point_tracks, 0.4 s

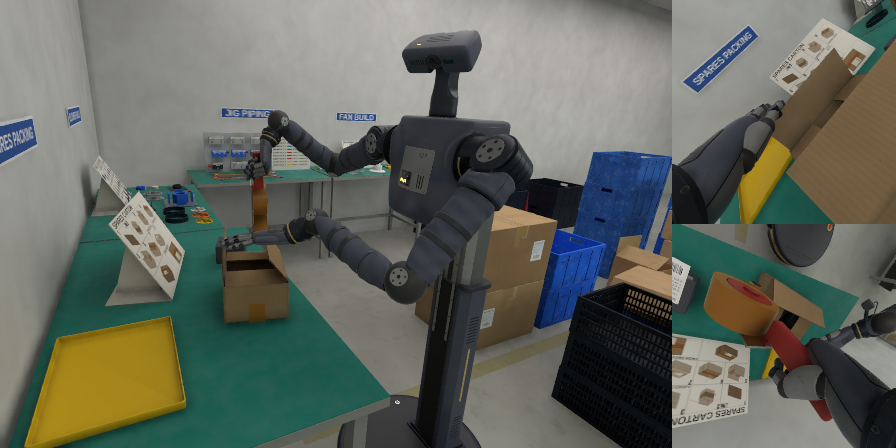R -314 -164 1251, -87 47 -17, 49 86 -12, 0, tips 38 62 103, 20 38 75, 6 37 73, -10 38 58, -22 37 55. L -231 113 1074, -44 87 22, 89 45 1, 29, tips 56 -104 74, 26 -143 97, 4 -153 102, -18 -145 97, -39 -120 88. Base. Camera 625, 5 -95 -30
0: (272.6, 157.5, 1.271)
1: (238.7, 170.9, 1.252)
2: (241.5, 176.0, 1.250)
3: (0.038, 0.062, 0.103)
4: (0.020, 0.038, 0.075)
5: (0.006, 0.037, 0.073)
6: (-0.010, 0.038, 0.058)
7: (-0.022, 0.037, 0.055)
10: (270.8, 226.2, 1.048)
11: (261.5, 266.8, 1.075)
12: (246.1, 259.1, 1.074)
13: (0.056, -0.104, 0.074)
14: (0.026, -0.143, 0.097)
15: (0.004, -0.153, 0.102)
16: (-0.018, -0.145, 0.097)
17: (-0.039, -0.120, 0.088)
base: (0.000, 0.000, 0.000)

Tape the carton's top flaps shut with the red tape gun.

0: (265.8, 164.8, 1.262)
1: (231.4, 178.0, 1.241)
2: (234.2, 183.3, 1.240)
3: (0.034, 0.073, 0.097)
4: (0.021, 0.045, 0.052)
5: (0.006, 0.041, 0.052)
10: (264.2, 225.1, 1.085)
11: (256.0, 263.5, 1.119)
12: (240.2, 257.3, 1.107)
14: (0.027, -0.143, 0.098)
17: (-0.040, -0.123, 0.085)
